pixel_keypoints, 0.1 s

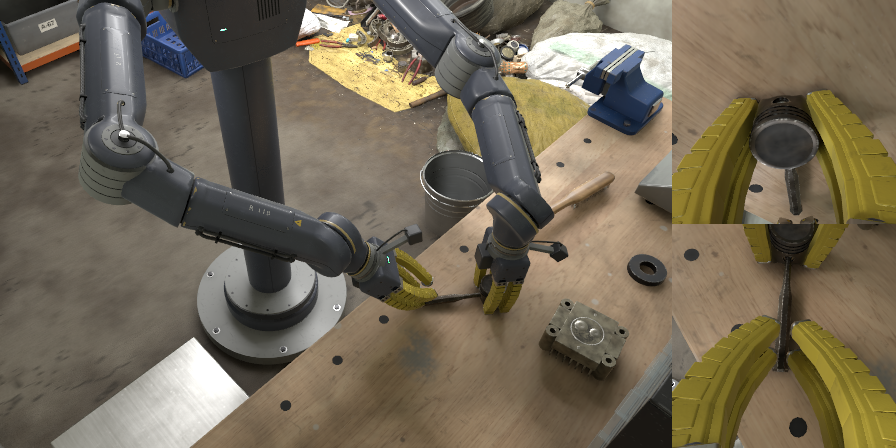R 163 125 1090, 73 39 56, 11 74 -66, 8. L 293 135 1126, 0 66 75, 12 75 -65, 39. Camera 1824, 0 -66 -75

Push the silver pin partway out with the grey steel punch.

R544560492578595499580609504 L666547501656621503648590498
